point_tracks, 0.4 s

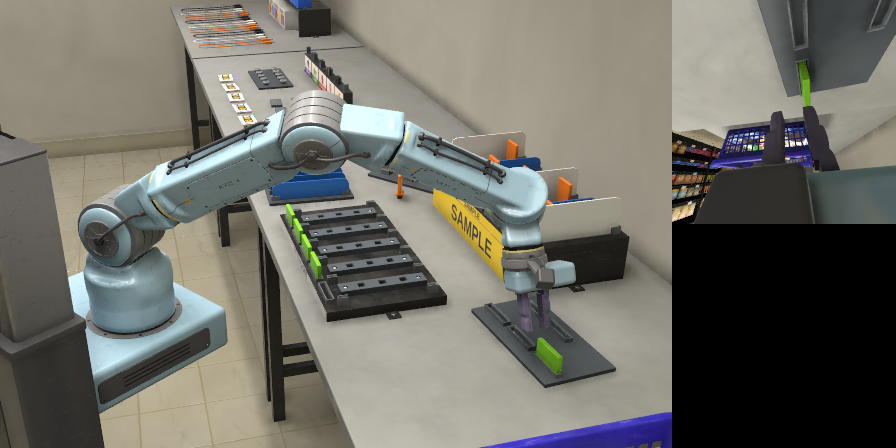R 301 154 1269, 12 99 10, 95 -14 29, 20. Base. Camera 765, -1 -91 -42
0: (521.5, 245.9, 1.258)
1: (517.7, 324.4, 1.264)
2: (540.1, 319.8, 1.275)
base: (0.000, 0.000, 0.000)

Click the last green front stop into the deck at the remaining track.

0: (536.3, 250.8, 1.243)
1: (532.5, 330.0, 1.250)
2: (554.9, 325.1, 1.262)
